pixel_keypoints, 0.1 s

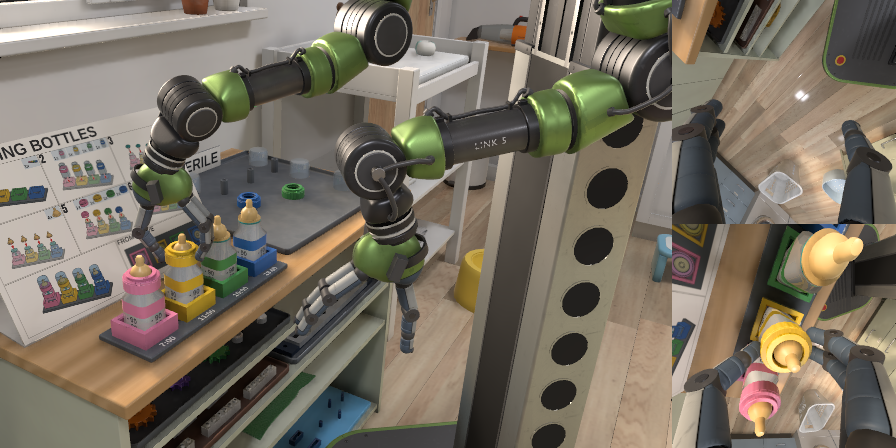R -248 43 1035, 15 90 40, 99 -12 -9, 47, tips 0 -32 145, 12 32 147, -12 32 147. L 27 140 843, -34 87 34, 92 25 29, 126, tips 0 75 145, 12 -74 147, -12 -74 147. Base. Camera 592, 5 -91 -41

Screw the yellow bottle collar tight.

R331431513334537513357541490t500513497i500488498m500489498 L554541500 B500500500
